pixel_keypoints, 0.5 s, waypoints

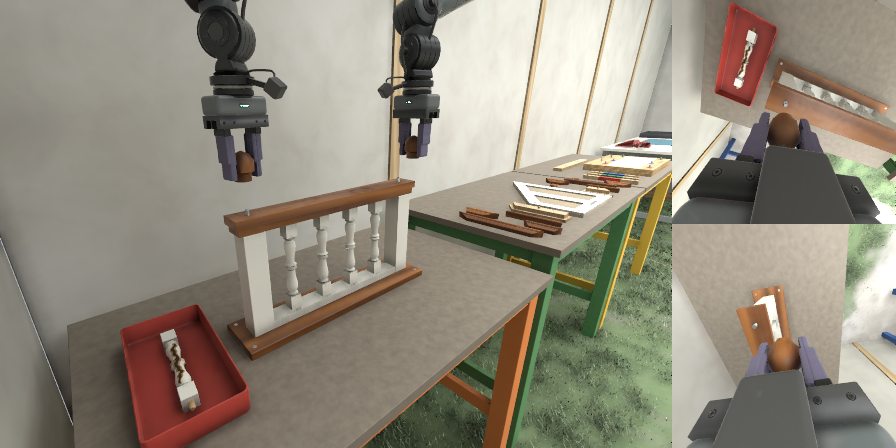R 183 -174 776, 2 94 33, 64 25 -73, 41. L -164 -93 575, 2 94 33, 64 -26 72, 41. Base. Camera 451, -2 -94 -33

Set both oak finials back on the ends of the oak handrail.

R565316568553392548572392581 L398319509418423503393430515 B500500500
